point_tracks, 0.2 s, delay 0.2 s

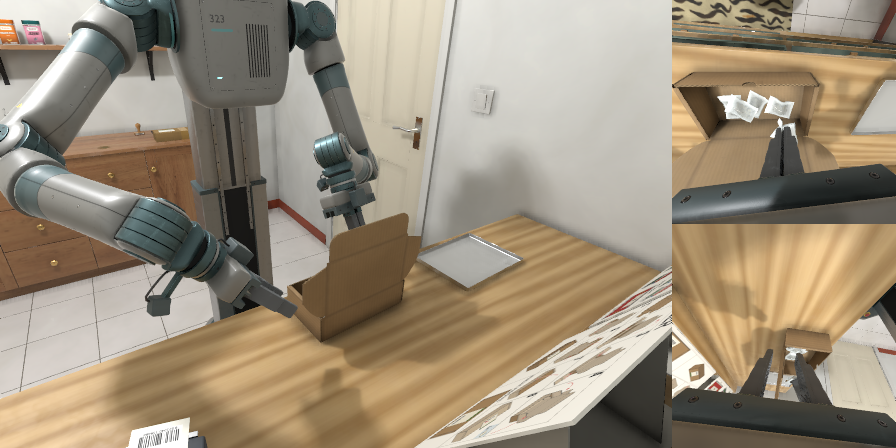R -97 137 648, 52 50 70, -60 -37 71, 40. L 72 78 858, 32 94 10, 71 -30 64, 2. Base. Camera 567, 2 -89 -45
0: (231.9, 273.6, 0.564)
1: (289.0, 310.0, 0.627)
2: (272.2, 292.1, 0.669)
10: (350.0, 207.6, 0.846)
11: (369.0, 254.6, 0.865)
12: (362.9, 258.0, 0.851)
base: (0.000, 0.000, 0.000)

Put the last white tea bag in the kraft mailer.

0: (231.8, 273.5, 0.564)
1: (288.9, 309.9, 0.627)
2: (272.1, 292.1, 0.669)
10: (341.8, 240.3, 0.857)
11: (365.8, 283.1, 0.887)
12: (348.0, 293.6, 0.848)
